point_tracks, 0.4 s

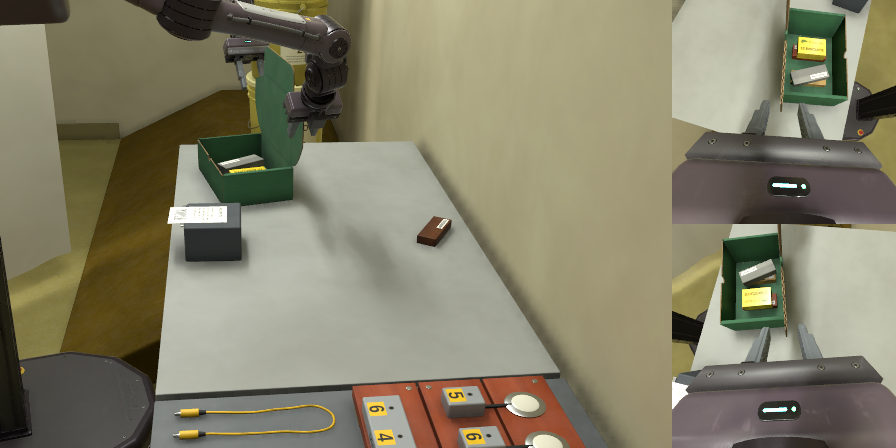R -72 -202 1796, -26 43 87, 93 -13 34, 40. L -208 -354 2111, 21 96 -21, -93 13 -34, 40. Base. Camera 776, 3 -90 -43
0: (314.6, 98.2, 1.692)
1: (288.3, 130.6, 1.786)
2: (314.4, 128.2, 1.806)
10: (244.1, 40.2, 2.137)
11: (241.2, 84.0, 2.101)
12: (264.2, 82.4, 2.121)
base: (0.000, 0.000, 0.000)

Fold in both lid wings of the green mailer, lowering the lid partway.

0: (312.4, 103.5, 1.710)
1: (295.2, 134.6, 1.811)
2: (303.9, 133.7, 1.818)
10: (246.2, 47.5, 2.133)
11: (250.9, 91.0, 2.104)
12: (258.8, 90.4, 2.111)
